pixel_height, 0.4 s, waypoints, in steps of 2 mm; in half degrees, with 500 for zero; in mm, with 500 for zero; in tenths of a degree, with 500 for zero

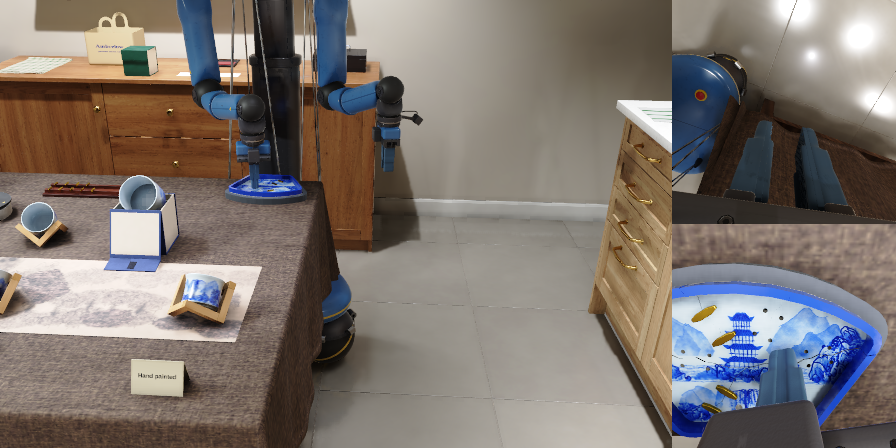R -233 701 1781, 0 100 -1, -99 0 -15, 0. L 152 657 1814, 0 100 0, 13 0 -99, 22. Base. Camera 1515, 0 42 91, 100 0 0

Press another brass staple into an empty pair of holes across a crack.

R254181409501500500500 L387165429500500500500 B500500500
